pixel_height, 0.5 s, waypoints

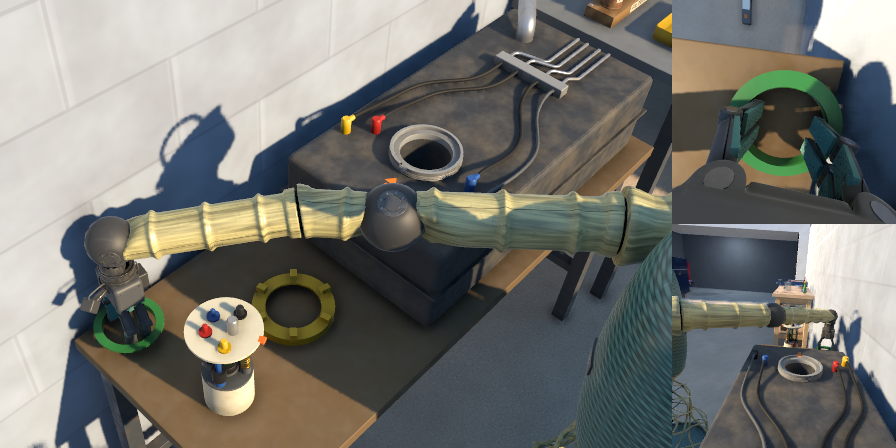R -332 1312 948, 0 100 0, -60 0 80, 67. Base. Camera 1349, 4 73 68, 100 -5 0

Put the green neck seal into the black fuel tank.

R127316052500500500501 B500500500
